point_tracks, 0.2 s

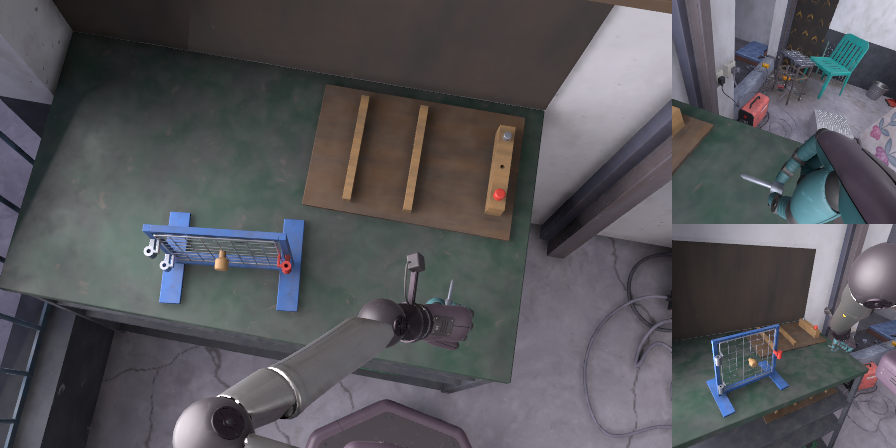R 203 147 1385, 9 -10 99, 96 26 -7, 4, tips 15 32 125, 16 58 125, 7 44 67, -10 41 60, -21 40 54. Base. Camera 2282, 0 -25 -97
0: (451.7, 319.8, 1.266)
1: (441.6, 303.0, 1.386)
2: (454.4, 306.5, 1.384)
3: (0.015, 0.032, 0.125)
4: (0.016, 0.058, 0.125)
5: (0.007, 0.044, 0.067)
6: (-0.010, 0.041, 0.060)
7: (-0.021, 0.040, 0.054)
base: (0.000, 0.000, 0.000)

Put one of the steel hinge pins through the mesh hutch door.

0: (451.0, 320.4, 1.263)
1: (439.7, 302.4, 1.382)
2: (450.3, 305.8, 1.381)
3: (0.016, 0.038, 0.123)
4: (0.017, 0.052, 0.123)
